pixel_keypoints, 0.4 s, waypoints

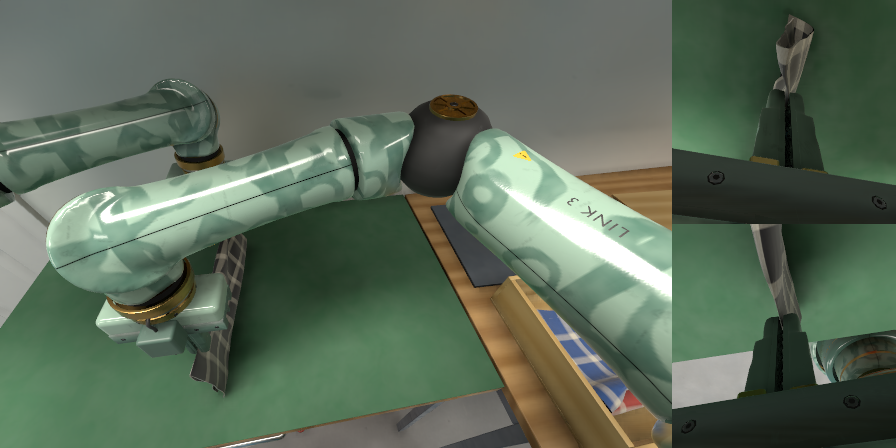R -184 159 356, -6 71 70, 98 -8 16, 2. L -218 -6 514, -6 70 71, 98 -9 16, 2. Base. Head -10 46. Camera 492, 0 -69 -72

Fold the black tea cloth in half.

R370614570379680549393677549 L395431547407503536399504536 B500500500
